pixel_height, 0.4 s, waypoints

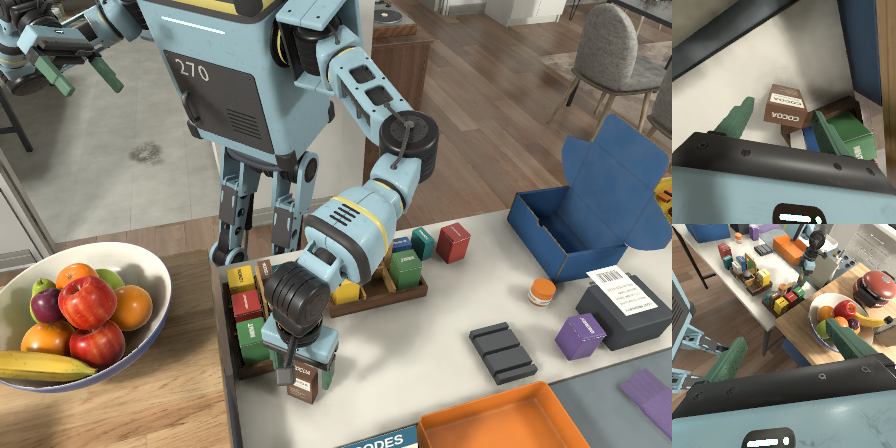R -445 392 793, 66 58 -47, -29 -38 -88, 110. L -47 710 398, 0 100 -1, -92 0 39, 80. Base. Camera 786, 1 68 73, 100 -1 0

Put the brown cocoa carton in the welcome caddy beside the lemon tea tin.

R092085394 L301372071500500500500 B500500500
